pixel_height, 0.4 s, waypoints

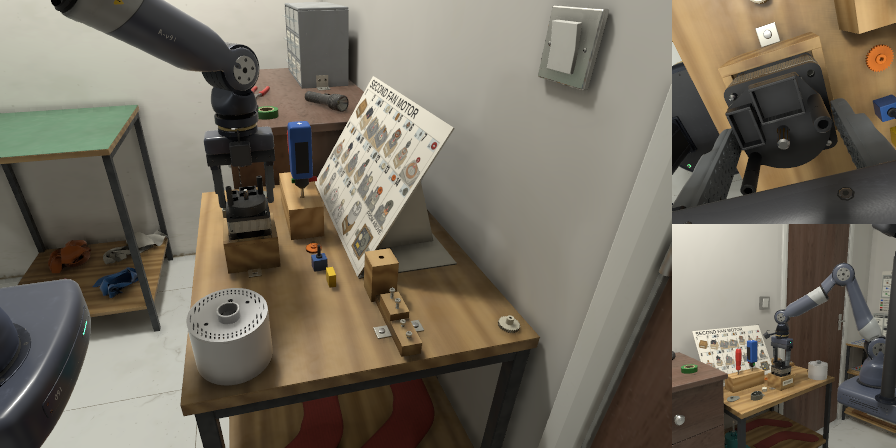R -165 340 693, 0 100 0, 98 0 22, 74. Base. Camera 468, -1 50 87, 100 1 0

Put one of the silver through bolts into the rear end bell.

R245165190500500500500 B500500500
